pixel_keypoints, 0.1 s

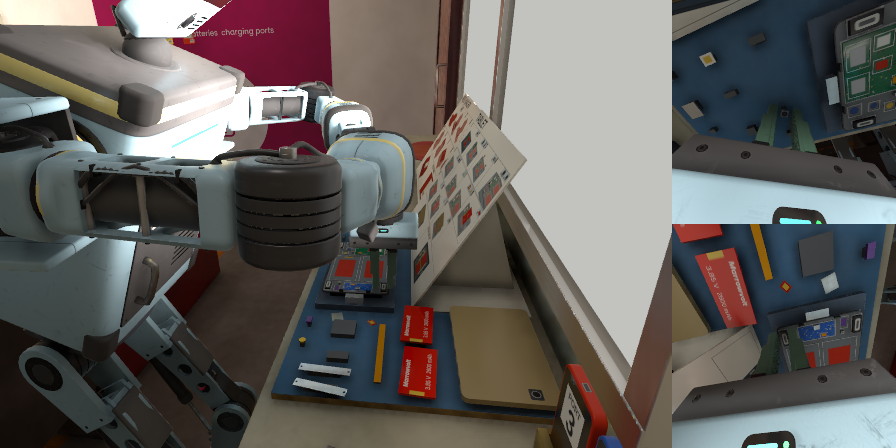R 83 98 757, 4 91 40, -99 -3 16, 14. L 59 17 1013, 4 91 41, -65 33 -68, 20. Base. Camera 460, -4 -91 -40

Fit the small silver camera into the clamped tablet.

R546488500 L523437500521512506527507494 B500500500
